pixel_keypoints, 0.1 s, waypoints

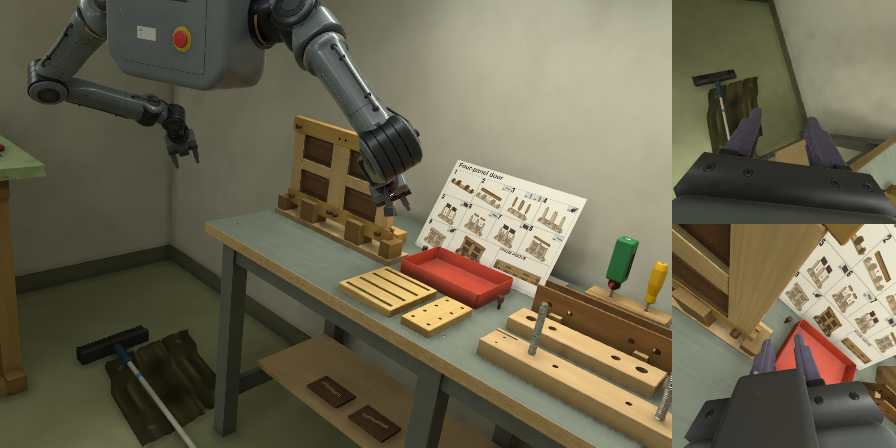R 174 -45 1562, 36 46 81, 91 -38 -19, 28. L -502 -212 1928, -3 53 85, 94 -28 21, 58. Base. Camera 1452, 12 -93 -34

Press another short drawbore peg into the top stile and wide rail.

R557439508557482506575472509 L344369500362400500339409500 B500500500
